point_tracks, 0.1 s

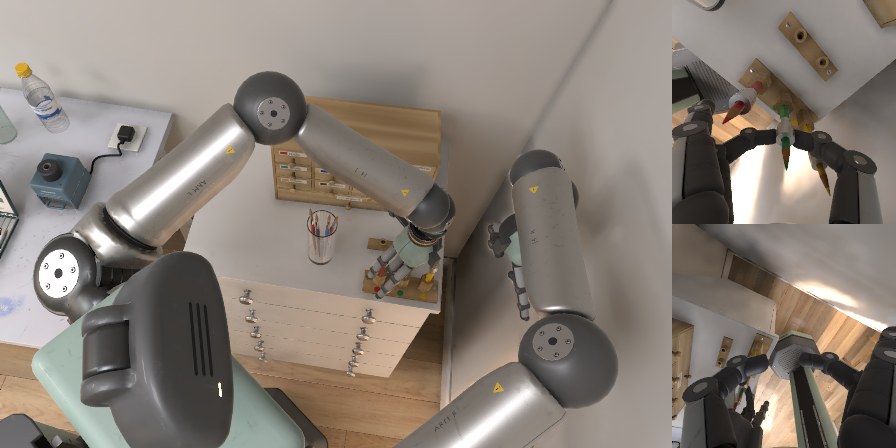R 321 80 1014, -4 51 86, 37 80 -46, 31, tips 0 -25 129, 23 102 130, 0 23 131, -23 102 129. L 154 87 1111, -4 47 88, 86 -43 27, 12, tips 0 16 129, 23 -82 143, 0 -13 130, -23 -89 140. Base. Camera 1125, 5 -47 -88
0: (525.1, 233.9, 0.911)
1: (496.7, 253.9, 1.026)
2: (510.6, 276.4, 1.002)
3: (0.000, -0.025, 0.129)
4: (0.023, 0.102, 0.130)
5: (0.000, 0.023, 0.131)
6: (-0.023, 0.102, 0.129)
10: (419.5, 239.2, 1.006)
11: (415.1, 261.5, 1.116)
12: (402.6, 268.3, 1.107)
13: (0.000, 0.016, 0.129)
14: (0.023, -0.082, 0.143)
15: (0.000, -0.013, 0.130)
16: (-0.023, -0.089, 0.140)
base: (0.000, 0.000, 0.000)

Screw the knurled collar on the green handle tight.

0: (524.8, 233.7, 0.911)
1: (496.5, 253.8, 1.026)
2: (510.4, 276.5, 1.002)
5: (0.000, 0.024, 0.131)
6: (-0.023, 0.103, 0.129)
10: (418.8, 238.9, 1.006)
11: (412.4, 262.4, 1.115)
12: (404.2, 266.2, 1.110)
13: (0.000, -0.002, 0.116)
14: (0.023, -0.082, 0.144)
15: (0.000, 0.015, 0.109)
